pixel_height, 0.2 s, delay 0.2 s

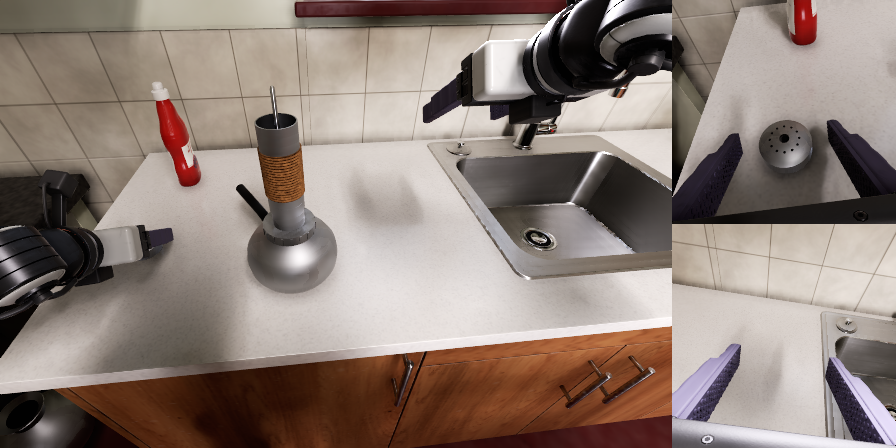R 185 171 445, -9 57 81, 99 0 11, 92. L -355 383 398, -18 61 77, 98 0 22, 92. Base. Camera 417, 0 66 75, 100 0 0

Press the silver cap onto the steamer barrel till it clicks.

R463110246 L140241021500500500500 B500500500
